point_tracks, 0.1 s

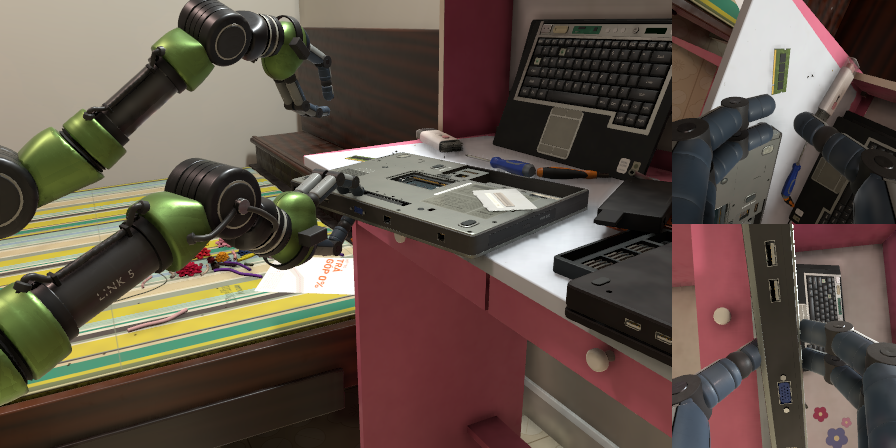R 17 -27 802, 62 -30 73, -6 -94 -34, 17, tips 0 -17 144, 12 17 145, -12 17 145. L -23 -202 987, 48 51 72, 46 -84 29, 14, tips 0 16 146, 12 -15 147, -12 -15 147. Camera 258, -5 -94 -33
0: (286.6, 230.4, 0.715)
1: (348.5, 215.6, 0.808)
2: (347.2, 189.3, 0.796)
3: (0.000, -0.017, 0.144)
4: (0.012, 0.017, 0.145)
5: (-0.012, 0.017, 0.145)
10: (281.2, 46.0, 0.901)
11: (325.7, 91.1, 0.992)
12: (316.1, 107.1, 0.982)
13: (0.000, 0.016, 0.146)
14: (0.012, -0.015, 0.147)
15: (-0.012, -0.015, 0.147)

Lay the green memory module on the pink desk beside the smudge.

0: (287.8, 224.4, 0.734)
1: (353.2, 206.8, 0.819)
2: (352.5, 191.2, 0.812)
3: (0.000, 0.010, 0.130)
4: (0.012, -0.007, 0.135)
5: (-0.012, -0.006, 0.136)
10: (281.3, 46.1, 0.902)
11: (325.7, 91.3, 0.992)
12: (316.2, 107.1, 0.982)
13: (0.000, 0.015, 0.145)
